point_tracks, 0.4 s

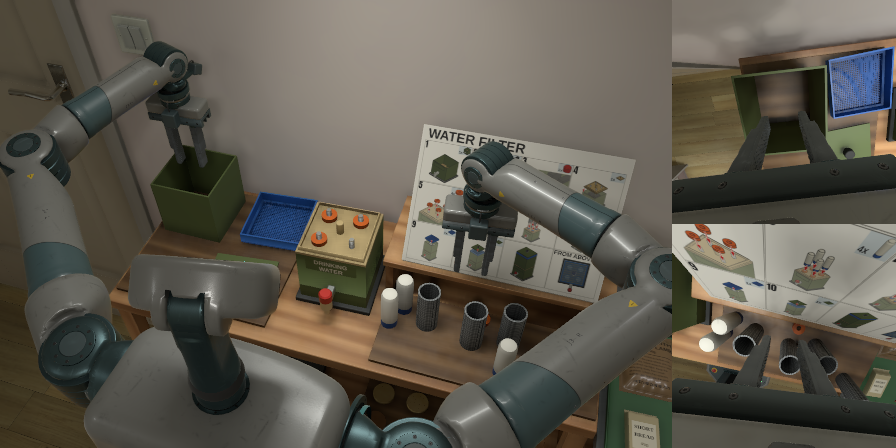R 268 82 1287, 4 69 72, 97 13 -18, 42. L -337 -153 1519, 5 69 72, 95 18 -24, 46. Base. Camera 1175, -4 -69 -72
0: (477.4, 222.7, 1.200)
1: (454.4, 262.3, 1.293)
2: (486.2, 266.9, 1.281)
10: (179.4, 116.0, 1.432)
11: (203.4, 159.8, 1.511)
12: (178.0, 155.4, 1.526)
base: (0.000, 0.000, 0.000)

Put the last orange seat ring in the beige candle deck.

0: (497.1, 242.8, 1.210)
1: (473.1, 279.8, 1.304)
2: (504.5, 286.7, 1.289)
10: (179.7, 115.9, 1.432)
11: (203.7, 159.8, 1.511)
12: (178.2, 155.3, 1.526)
